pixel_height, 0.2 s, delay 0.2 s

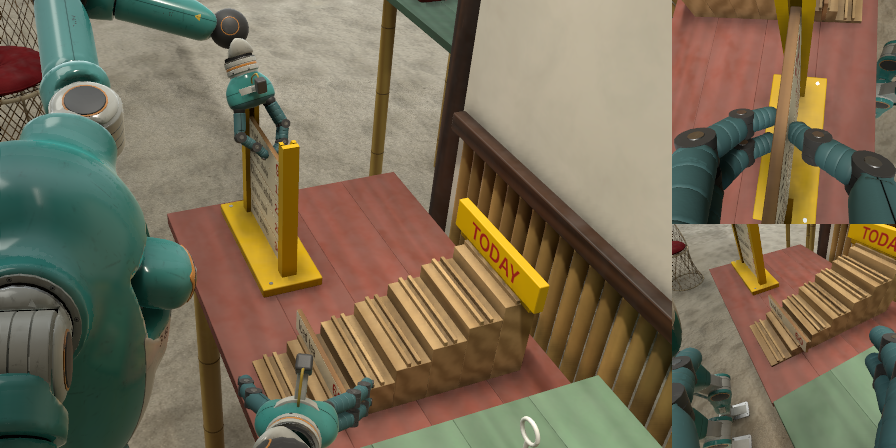R -3 744 678, 7 46 88, 100 0 -8, 126, tips 0 -75 146, 12 74 147, -12 74 147. L -90 789 1308, 34 83 -45, -89 12 -45, 5, tips 0 10 143, 12 -12 146, -12 -12 146. Base. Camera 1022, 3 59 81, 100 -5 0

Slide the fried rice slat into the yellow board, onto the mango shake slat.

R305388278 L269117304500500501512t500507501i500494500m500494500
